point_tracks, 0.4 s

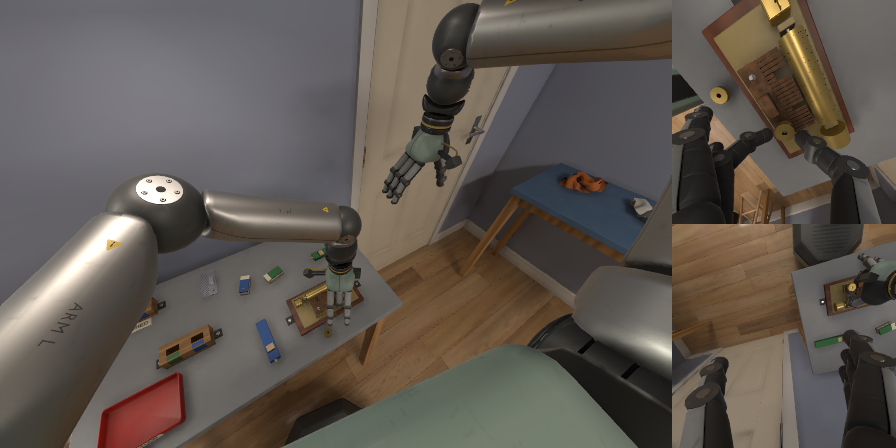R 204 -94 570, 0 70 71, -94 24 -23, 126, tips 0 -75 145, 23 74 147, 0 74 147, -23 74 147. L 12 209 672, 1 70 71, 5 -71 70, 24, tips 0 22 144, 23 -84 142, 0 -20 146, -23 -80 145. Base. Camera 692, 0 -70 -71
0: (429.5, 140.5, 0.484)
1: (439.3, 180.3, 0.587)
2: (390.0, 191.9, 0.553)
3: (0.000, -0.075, 0.145)
4: (0.023, 0.074, 0.147)
5: (0.000, 0.074, 0.147)
6: (-0.023, 0.074, 0.147)
10: (339.2, 270.6, 0.587)
11: (339.2, 286.0, 0.688)
12: (338.6, 299.8, 0.656)
13: (0.000, 0.022, 0.144)
14: (0.023, -0.084, 0.142)
15: (0.000, -0.020, 0.146)
16: (-0.023, -0.080, 0.145)
base: (0.000, 0.000, 0.000)

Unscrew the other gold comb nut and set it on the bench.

0: (429.3, 140.8, 0.485)
1: (439.0, 180.6, 0.588)
2: (389.8, 192.1, 0.553)
10: (338.8, 270.3, 0.585)
11: (344.1, 287.8, 0.681)
12: (332.4, 297.1, 0.660)
13: (0.000, 0.022, 0.145)
14: (0.023, -0.101, 0.131)
15: (0.000, -0.022, 0.147)
16: (-0.023, -0.099, 0.132)
